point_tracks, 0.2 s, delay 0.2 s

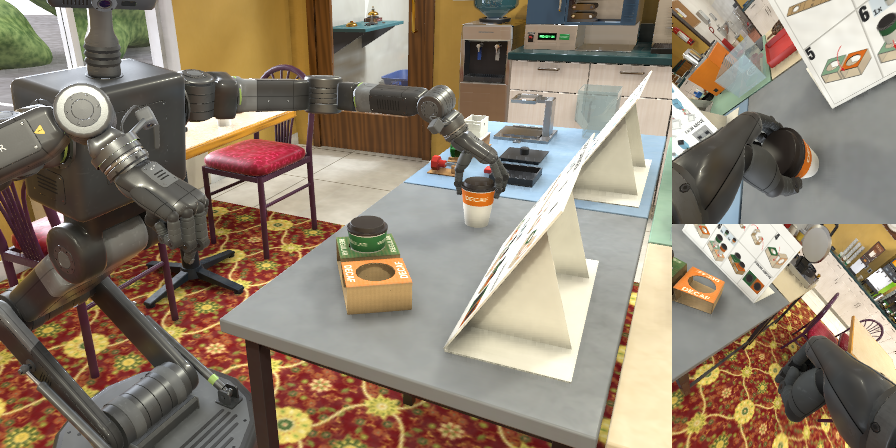R -205 43 808, 3 92 40, 96 8 -26, 0, tips 21 44 81, 18 47 124, 6 43 75, -10 40 66, -22 39 60. L 329 -77 1365, 4 92 39, -94 -10 33, 68, tips 15 -7 124, 21 -90 125, 4 -90 125, -12 -85 121, -28 -87 109. Base. Camera 566, -4 -92 -40
0: (173.3, 171.4, 0.760)
1: (179.4, 254.0, 0.810)
2: (192.5, 255.3, 0.805)
3: (0.021, 0.044, 0.081)
4: (0.018, 0.047, 0.124)
5: (0.006, 0.043, 0.075)
6: (-0.010, 0.040, 0.066)
7: (-0.022, 0.039, 0.060)
10: (479.7, 139.2, 1.318)
11: (457.7, 188.2, 1.379)
12: (496.2, 191.2, 1.350)
13: (0.015, -0.007, 0.124)
14: (0.021, -0.090, 0.125)
15: (0.004, -0.090, 0.125)
16: (-0.012, -0.085, 0.121)
17: (-0.028, -0.087, 0.109)
base: (0.000, 0.000, 0.000)

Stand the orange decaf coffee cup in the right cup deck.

0: (173.2, 171.5, 0.760)
1: (179.3, 254.2, 0.810)
2: (192.4, 255.5, 0.805)
4: (0.017, 0.047, 0.124)
10: (479.8, 136.0, 1.314)
11: (460.9, 185.5, 1.372)
12: (493.0, 188.0, 1.349)
13: (0.016, -0.027, 0.123)
14: (0.021, -0.075, 0.125)
15: (0.004, -0.084, 0.125)
17: (-0.028, -0.088, 0.109)
